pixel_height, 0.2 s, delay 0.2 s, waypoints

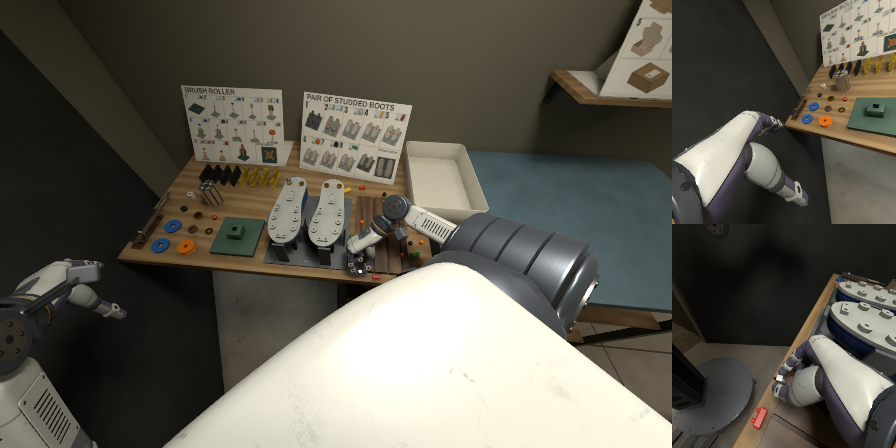R 73 642 286, 3 88 -47, -100 0 -5, 5, tips 15 32 124, 16 59 125, 6 44 64, -10 41 57, -22 41 52. L -436 418 146, -4 98 20, 69 18 -70, 96, tips 15 12 123, 21 -106 124, 4 -106 125, -13 -107 122, -28 -104 102. Base. Head -40 54. Camera 671, 0 81 58, 100 0 0

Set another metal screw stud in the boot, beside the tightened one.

R363260050523502501495t501507498i501494498m500500502r500501501l500500500 L105289253499500499500 E504500
